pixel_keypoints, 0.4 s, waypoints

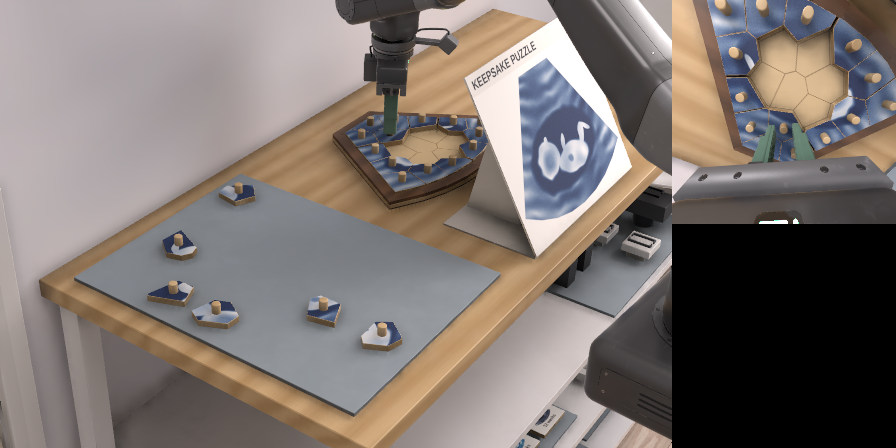R 89 -166 1824, -1 84 54, -7 54 -84, 23. Base. Camera 874, 1 -85 -53

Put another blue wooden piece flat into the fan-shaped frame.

R547244471544336475544361469 B500500500
